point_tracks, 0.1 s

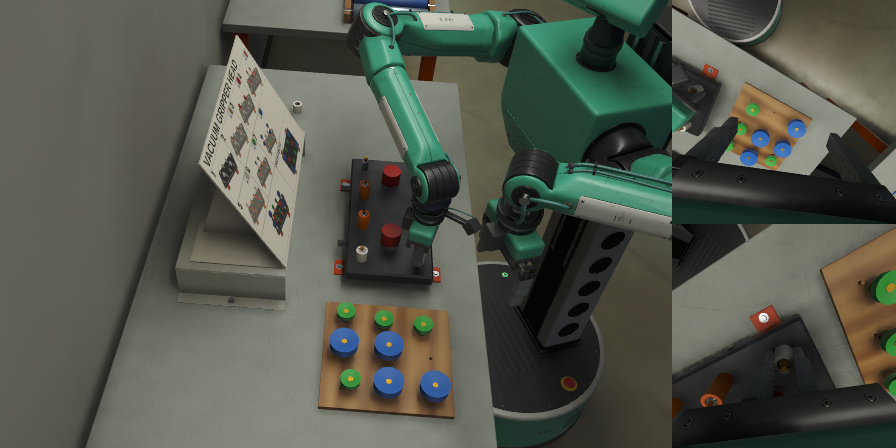R 173 66 1460, -6 69 72, -36 66 -66, 23. L 273 79 1174, -5 69 72, 28 70 -65, 110. Base. Camera 1151, 5 -69 -72
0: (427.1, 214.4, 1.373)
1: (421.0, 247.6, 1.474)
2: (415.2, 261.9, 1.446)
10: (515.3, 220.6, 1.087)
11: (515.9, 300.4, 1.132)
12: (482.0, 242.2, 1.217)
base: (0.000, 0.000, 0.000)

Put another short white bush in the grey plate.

0: (426.8, 216.0, 1.376)
1: (421.7, 246.7, 1.482)
2: (413.9, 265.9, 1.443)
10: (515.4, 220.3, 1.088)
11: (516.0, 300.2, 1.132)
12: (482.1, 242.1, 1.217)
